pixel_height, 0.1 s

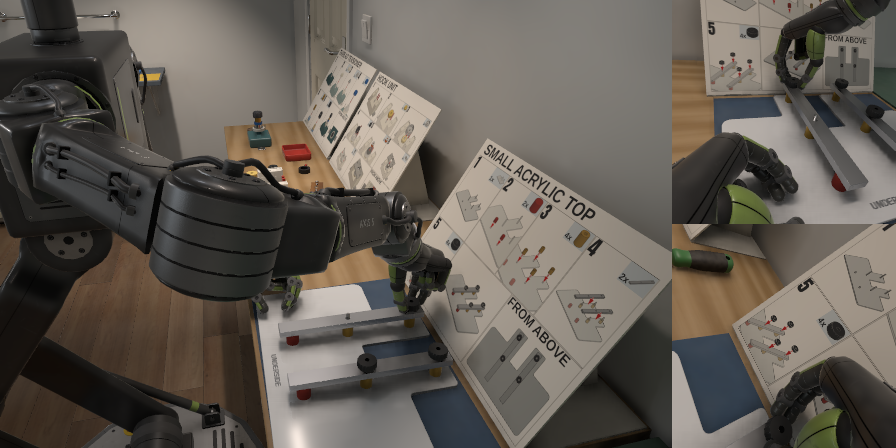R 119 484 650, 1 100 1, 68 -1 74, 20, tips 15 30 124, 24 64 125, 7 66 125, -10 43 56, -22 42 51. L -105 516 681, 16 71 -69, -98 1 -22, 20, tips 15 -29 124, 24 -64 125, 6 -65 125, -10 -40 67, -21 -39 60. Base. Camera 544, 0 47 88, 100 0 0

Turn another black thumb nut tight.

R410299059500532500485t500514496i499494499m499490496r500501500l501500500 L274305022501500501502t500500500i500500500m500496502r500500499l500500500 B500500500
